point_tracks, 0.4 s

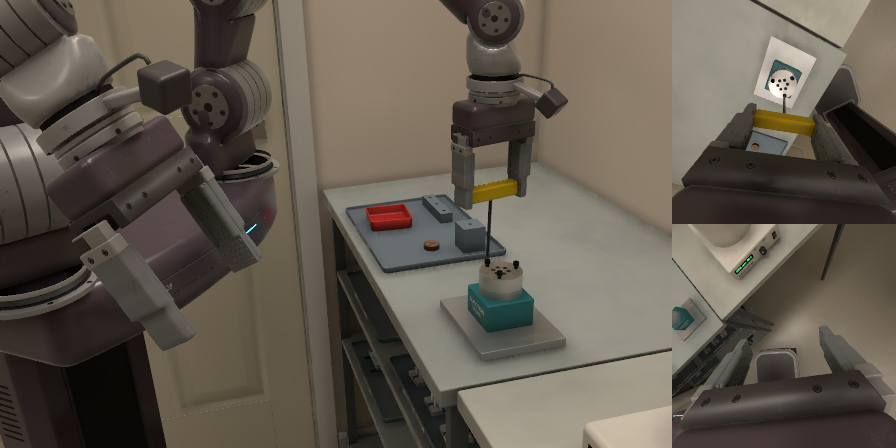R -94 47 488, 53 81 23, -33 45 -83, 94. L 204 -42 873, 5 92 38, -91 20 -36, 75. Base. Camera 503, -7 -92 -38
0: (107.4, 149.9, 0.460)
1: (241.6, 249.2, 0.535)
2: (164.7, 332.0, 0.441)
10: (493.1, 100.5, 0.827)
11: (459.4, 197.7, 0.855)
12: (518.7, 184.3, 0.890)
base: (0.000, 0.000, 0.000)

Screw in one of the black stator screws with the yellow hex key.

0: (107.3, 150.0, 0.460)
1: (241.6, 249.3, 0.535)
2: (164.6, 332.1, 0.441)
10: (493.2, 102.6, 0.828)
11: (463.0, 198.9, 0.859)
12: (515.8, 186.8, 0.889)
